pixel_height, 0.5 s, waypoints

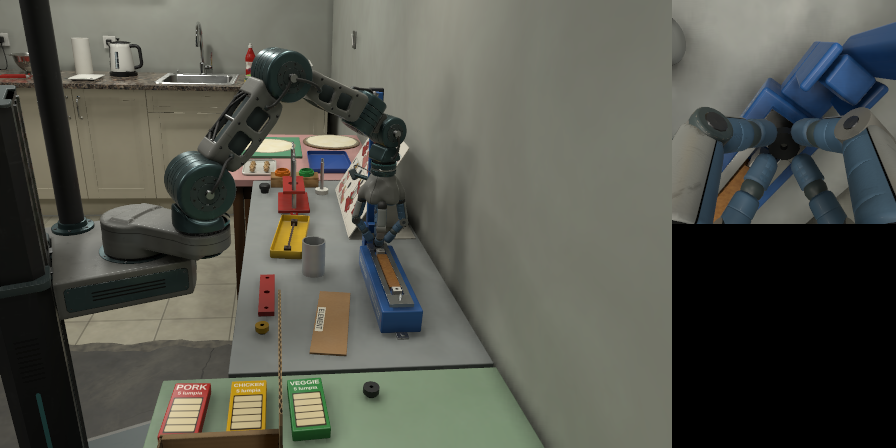R 122 519 1176, 0 100 0, 100 0 -3, 25, tips 0 -22 156, 22 0 157, 0 22 157, -22 0 157. Base. Camera 608, 1 39 92, 100 -3 0

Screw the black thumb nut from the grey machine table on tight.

R378235090500381500506t500497500i503500500m500503500r498500500 B500500500
